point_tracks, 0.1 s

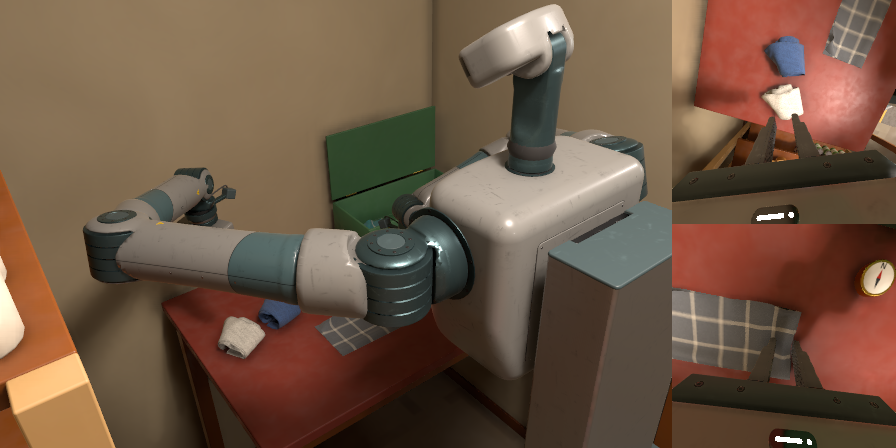R 190 195 1562, 4 87 48, 83 -30 48, 29. L -267 133 1377, 13 83 53, 85 18 -49, 29. Base. Camera 980, -7 -86 -50
0: (407.7, 258.5, 1.504)
1: (399.5, 300.2, 1.550)
2: (413.9, 293.5, 1.574)
10: (208.0, 238.0, 1.313)
11: (228.7, 282.7, 1.365)
12: (212.6, 277.9, 1.389)
base: (0.000, 0.000, 0.000)

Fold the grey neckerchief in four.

0: (406.1, 259.1, 1.502)
1: (399.0, 300.5, 1.550)
2: (411.4, 294.7, 1.570)
10: (207.9, 237.9, 1.312)
11: (228.7, 282.6, 1.364)
12: (212.5, 277.8, 1.389)
